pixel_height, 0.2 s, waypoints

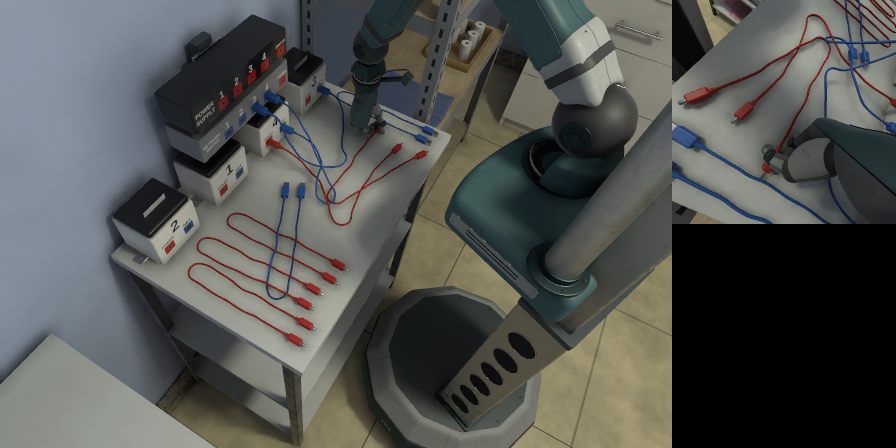R 136 833 879, 40 80 45, -53 60 -59, 0, tips 46 54 113, 21 44 119, 5 40 64. Base. Camera 841, 4 82 56, 100 -5 0

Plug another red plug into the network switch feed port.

R373117034500500500500t488502502i500500499m500500500 B500500500
